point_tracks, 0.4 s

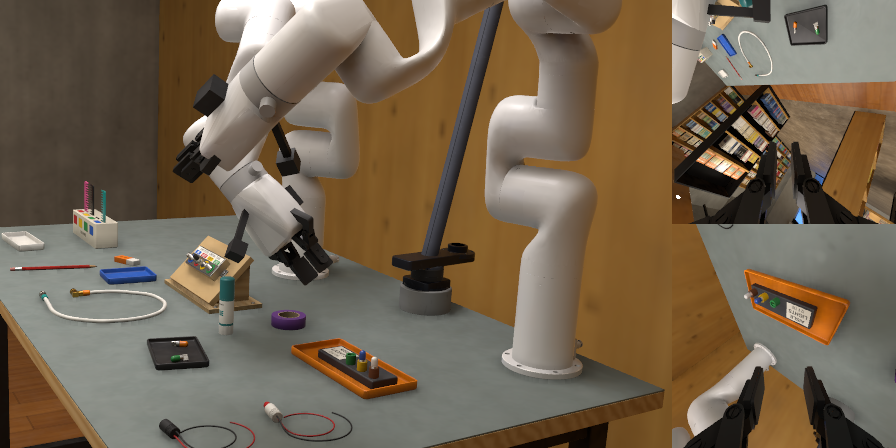R -41 61 1316, 63 77 -5, -47 43 77, 42. L -184 -84 1093, -66 51 56, -5 71 -70, 15. Camera 454, 5 -98 -18
0: (260.7, 202.5, 1.322)
1: (317.6, 253.7, 1.292)
2: (300.0, 269.5, 1.340)
10: (248.8, 104.9, 1.026)
11: (191.2, 167.8, 1.081)
12: (195.7, 150.1, 1.105)

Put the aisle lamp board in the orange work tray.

done
